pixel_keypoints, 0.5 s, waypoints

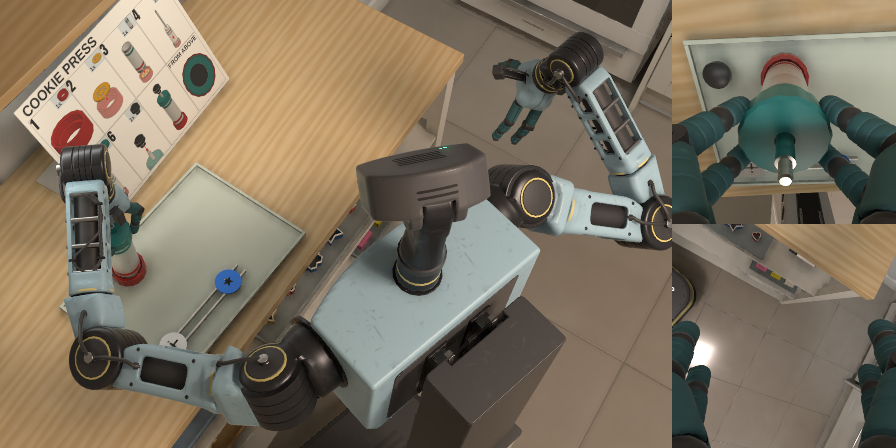R 314 -221 1650, -29 18 94, 10 -97 22, 112, tips 19 -66 131, 19 66 131, -19 66 131, -19 -66 131. L -394 18 1619, -1 49 87, 62 -68 39, 44, tips 20 31 130, 19 -30 130, -19 -29 130, -19 30 130. Base. Camera 1584, 1 -49 -87

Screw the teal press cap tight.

R703285500669369500673267500 L266465504291523493267510514t499473491i500542480m500541480r500458480 B500500500
